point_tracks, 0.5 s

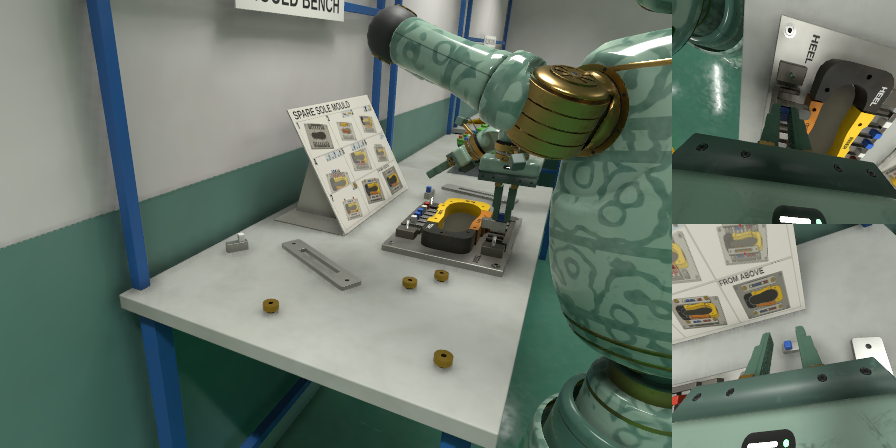R 279 -148 1286, -70 41 59, 51 -31 81, 33. L 346 -19 943, -2 93 37, -89 -19 42, 12. Base. Camera 409, 3 -93 -37
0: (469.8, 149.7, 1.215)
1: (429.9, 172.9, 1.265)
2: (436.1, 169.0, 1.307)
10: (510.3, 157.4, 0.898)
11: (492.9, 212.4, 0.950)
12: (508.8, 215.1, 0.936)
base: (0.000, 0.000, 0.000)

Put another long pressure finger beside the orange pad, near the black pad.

0: (468.5, 156.5, 1.220)
1: (428.8, 179.3, 1.270)
2: (435.2, 175.2, 1.313)
10: (507.2, 166.3, 0.907)
11: (493.0, 220.8, 0.956)
12: (502.9, 222.6, 0.948)
base: (0.000, 0.000, -0.001)
